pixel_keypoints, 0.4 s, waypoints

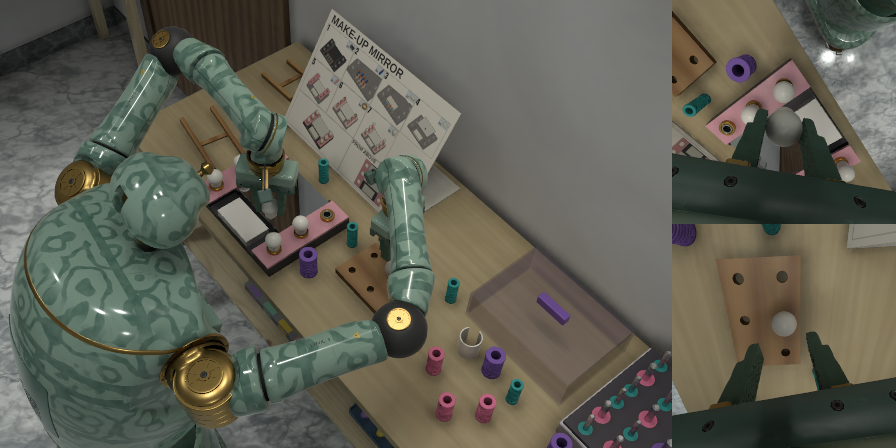R 117 44 1636, 0 61 79, 66 -59 46, 46. L -128 -34 1613, -1 61 79, -98 -16 11, 34. Base. Camera 1438, 0 -61 -79

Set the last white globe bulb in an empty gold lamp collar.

R559511538546578536566549535 L430412500423470499446475500 B500500500
